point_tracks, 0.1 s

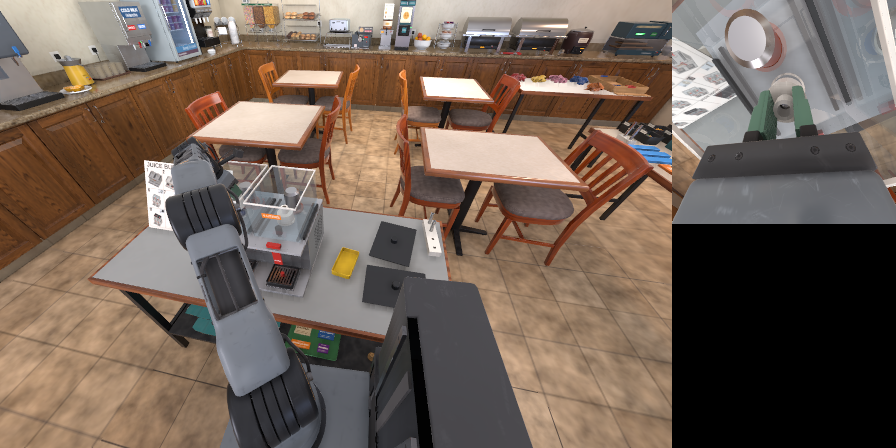R -346 -106 823, 21 43 88, 85 36 -38, 22. Base. Head -83 43. Camera 1529, 0 -73 -68
0: (208.2, 169.2, 0.717)
1: (227.8, 189.4, 0.831)
2: (236.5, 193.3, 0.815)
base: (0.000, 0.000, 0.000)
head: (-1.451, 0.750)

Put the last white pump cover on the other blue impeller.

0: (209.4, 171.4, 0.724)
1: (230.9, 192.5, 0.833)
2: (235.0, 194.3, 0.826)
